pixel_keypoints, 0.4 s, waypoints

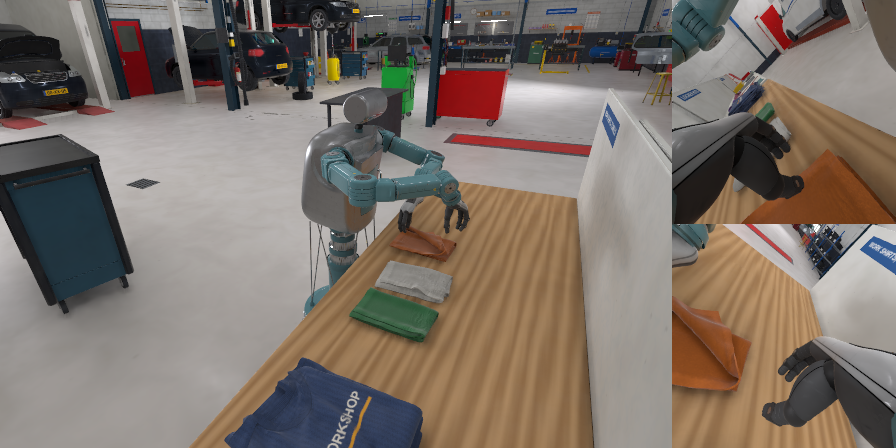R 435 16 1392, -4 91 41, 84 -19 51, 46, tips 15 16 124, 21 77 125, 4 77 125. L 287 14 1557, -4 93 36, 54 -28 79, 38, tips 15 -21 124, 21 -74 125, 4 -74 125. Base. Camera 1623, -3 -89 -45

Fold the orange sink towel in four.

R621460500608507498622502502t500500500i500500500m500500500 L583455522582492521578497529t500497500i500504500m500505500 B500500500
